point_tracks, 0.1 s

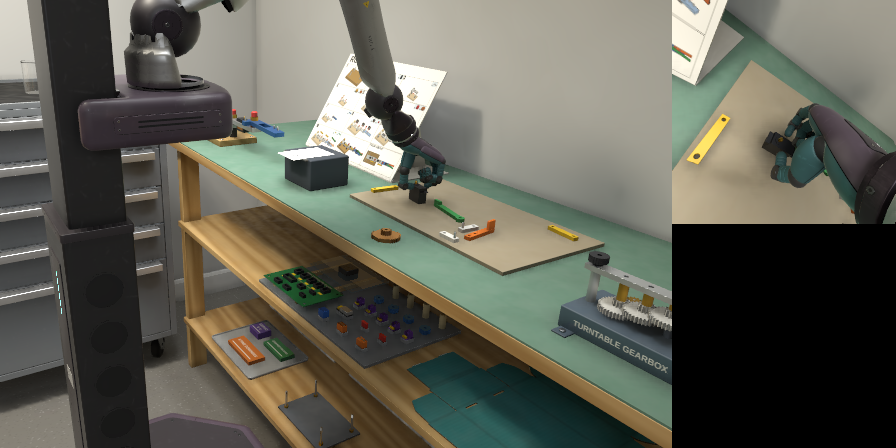R 184 -73 1382, -4 93 36, 91 -12 41, 15, tips 17 25 106, 17 68 108, 7 43 74, -10 40 66, -22 39 60. Base. Camera 1301, 4 -93 -36
0: (422.9, 136.8, 1.340)
1: (411.2, 190.7, 1.375)
2: (424.7, 189.2, 1.389)
3: (0.017, 0.025, 0.106)
4: (0.017, 0.068, 0.108)
5: (0.007, 0.043, 0.074)
6: (-0.010, 0.040, 0.066)
7: (-0.022, 0.039, 0.060)
base: (0.000, 0.000, 0.000)

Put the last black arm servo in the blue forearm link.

0: (422.8, 137.0, 1.340)
1: (412.1, 190.7, 1.377)
2: (423.8, 189.4, 1.389)
3: (0.018, 0.030, 0.106)
4: (0.018, 0.063, 0.108)
5: (0.007, 0.044, 0.074)
6: (-0.010, 0.041, 0.066)
7: (-0.021, 0.039, 0.060)
